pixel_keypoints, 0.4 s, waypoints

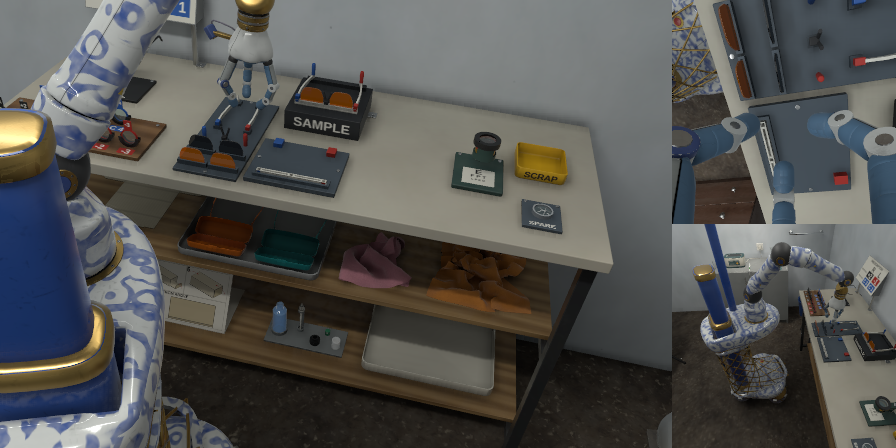R -180 -256 1308, -15 79 59, 78 -27 56, 43, tips 0 -30 146, 26 15 146, -26 15 146. Base. Camera 798, 7 -77 -63

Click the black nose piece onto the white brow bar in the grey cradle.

R393246564382334552400318564t500500501i500500500m500500500 B500500500
